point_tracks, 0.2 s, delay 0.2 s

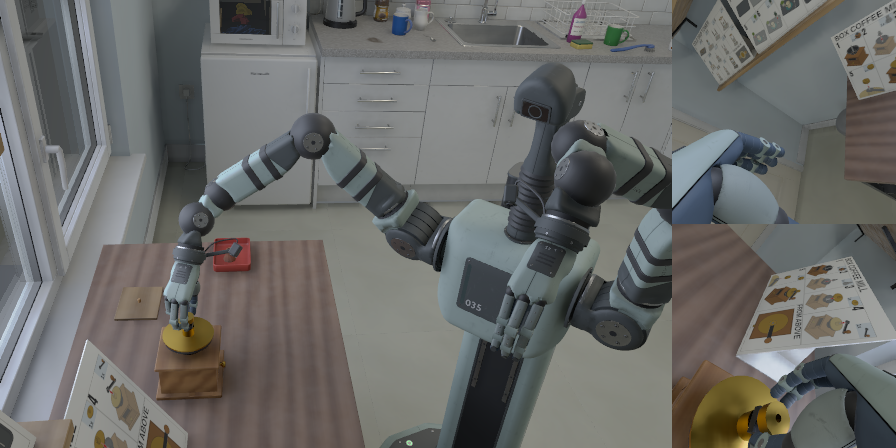R -301 191 1248, -7 84 54, -23 52 -82, 33, tips 13 16 105, 20 62 106, 5 62 105, -8 34 55. L 229 128 787, -6 84 54, 57 -42 71, 81, tips 13 10 103, 18 -89 104, 3 -89 105, -11 -90 102. Base. Camera 1023, 7 -84 -54
0: (182.6, 270.1, 1.183)
1: (192.2, 308.8, 1.270)
2: (180.8, 325.8, 1.226)
3: (0.013, 0.016, 0.105)
4: (0.020, 0.062, 0.106)
5: (0.005, 0.062, 0.105)
6: (-0.008, 0.034, 0.055)
10: (536.3, 246.7, 0.722)
11: (527.3, 303.4, 0.823)
12: (498.7, 345.2, 0.751)
13: (0.013, 0.010, 0.103)
14: (0.018, -0.089, 0.104)
15: (0.003, -0.089, 0.105)
16: (-0.011, -0.090, 0.102)
base: (0.000, 0.000, 0.000)

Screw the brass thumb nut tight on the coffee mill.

0: (181.8, 271.0, 1.183)
1: (181.5, 310.5, 1.266)
2: (191.4, 326.1, 1.229)
10: (536.1, 246.8, 0.722)
11: (527.1, 303.5, 0.823)
12: (498.5, 345.4, 0.751)
